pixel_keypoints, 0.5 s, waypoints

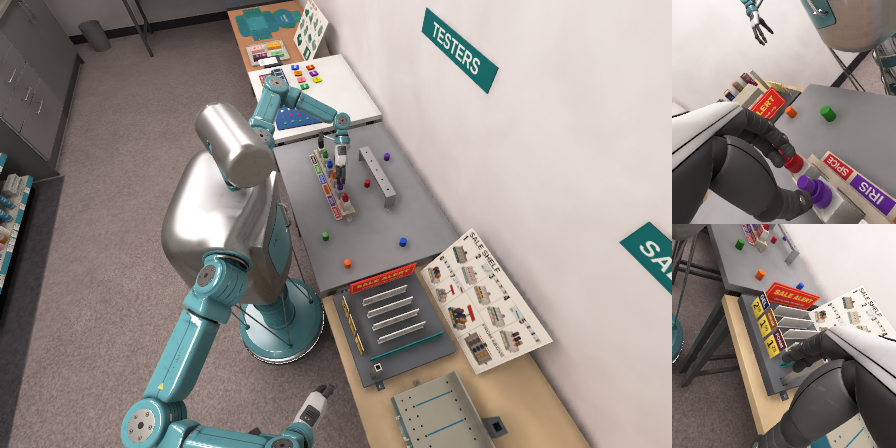R -55 478 797, 2 56 83, 54 -70 47, 96, tips 15 -12 123, 24 105 124, 4 106 125. L 18 -194 1311, 1 72 69, -8 -69 72, 38, tips 15 -21 125, 24 -74 125, 6 -73 125. Base. Camera 1114, -2 -56 -83

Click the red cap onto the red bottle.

R473772500464811501490745500t500500500i499500500m500500500 L519384510519411518521428514t500508499i500492500m500492500 B499500500
